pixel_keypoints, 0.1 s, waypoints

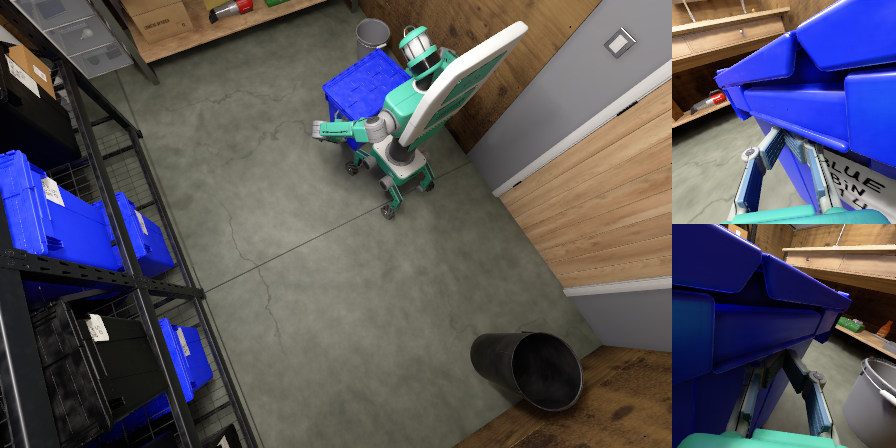R 423 -1109 2204, -99 -15 8, 16 -96 22, 0. L 23 -782 2089, -2 -93 35, 99 3 12, 0. Base. Camera 2130, 4 -29 -96

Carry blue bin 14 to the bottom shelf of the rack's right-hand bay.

R572274496556274496556270496 L503350496504330496501329496 B500500500
